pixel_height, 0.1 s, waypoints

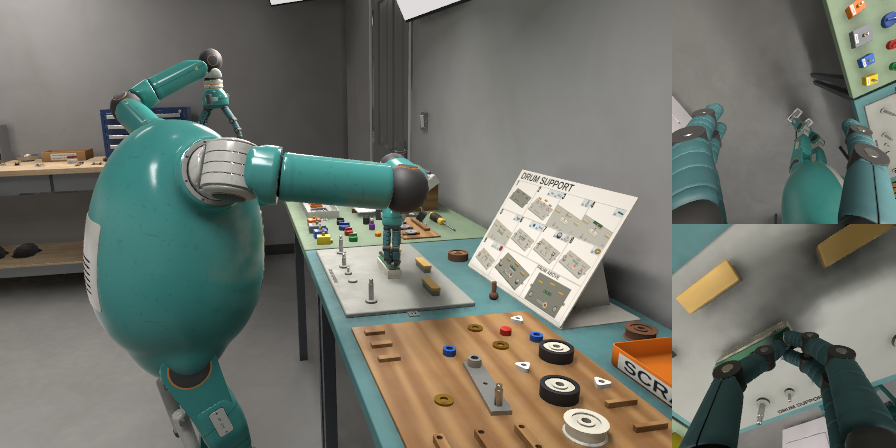R 139 414 1295, 0 100 0, -29 0 -96, 0, tips 0 -6 144, 12 8 146, -12 6 146. L -386 121 1749, 3 100 4, 94 -2 -34, 126, tips 0 75 145, 12 -74 147, -12 -74 147. Base. Camera 469, -1 24 97, 100 2 0

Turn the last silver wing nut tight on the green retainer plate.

R393257055500499500500t500537470i500468480m500470480 L219134348 B500501500
